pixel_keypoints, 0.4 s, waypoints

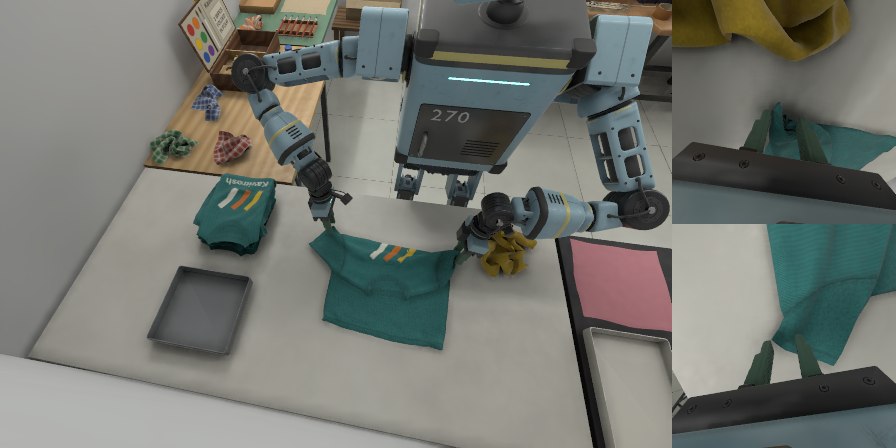R -18 2 1059, 19 68 71, -21 74 -65, 30. L 372 93 988, -18 61 77, -17 75 -64, 36. Base. Camera 1741, -3 -52 -86

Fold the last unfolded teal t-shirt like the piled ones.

R482439432493473442489494434 L656492425634545428632517436 B500500500
